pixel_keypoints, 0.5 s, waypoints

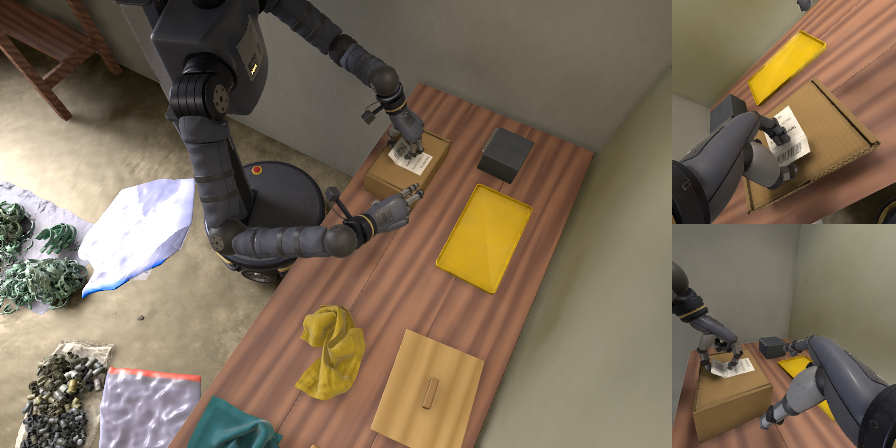R 148 -64 1092, 28 -27 92, 87 -34 -36, 96, tips 15 -12 123, 24 106 124, 6 106 125, -10 41 66, -22 39 59. L 184 -214 1247, -8 40 91, -83 -54 16, 35, tips 15 -24 124, 23 -73 125, 6 -76 125, -9 -40 65, -21 -40 58. Base. Camera 1915, -3 -46 -89

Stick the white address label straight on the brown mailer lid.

R550477500t500500500i500500500m500500500r500500500l501500500 L571346499548373501574397497t499515501i500481501m500487501r500500500l500501501 B500500500
